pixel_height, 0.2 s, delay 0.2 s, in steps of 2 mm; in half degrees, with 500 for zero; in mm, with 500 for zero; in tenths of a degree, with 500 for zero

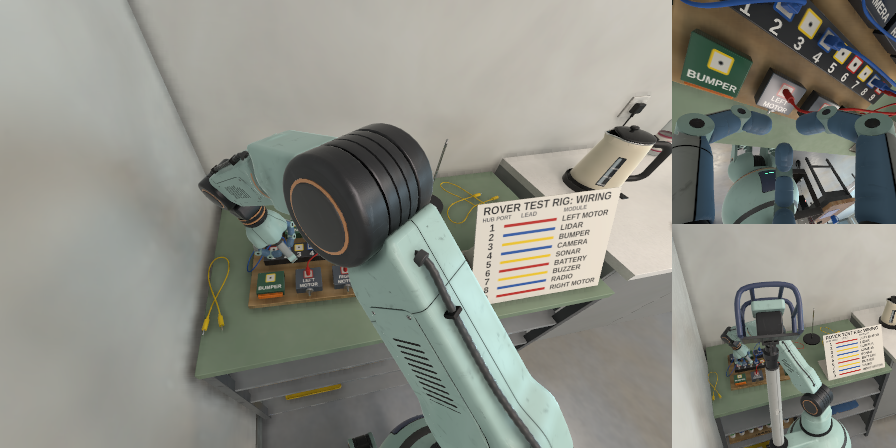R -127 545 407, 32 94 7, 93 -33 14, 27, tips 0 -21 132, 18 11 132, -19 11 132. Base. Camera 1554, 0 73 68, 100 0 0

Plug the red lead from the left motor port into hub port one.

R309252522472451504488t500502499i496498498m504498499 B500500500
